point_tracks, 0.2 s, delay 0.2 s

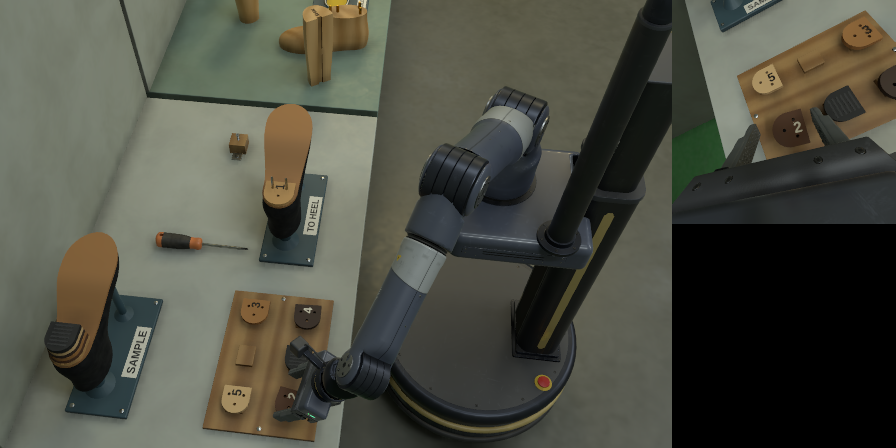R -86 311 1267, -58 33 74, 29 -77 57, 75. Base. Camera 2067, 0 -60 -80
0: (325.1, 382.8, 1.178)
1: (278.9, 417.6, 1.240)
2: (296.1, 370.3, 1.294)
base: (0.000, 0.000, 0.000)

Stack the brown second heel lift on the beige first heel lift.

0: (325.4, 385.9, 1.189)
1: (279.6, 420.3, 1.251)
2: (296.5, 373.3, 1.305)
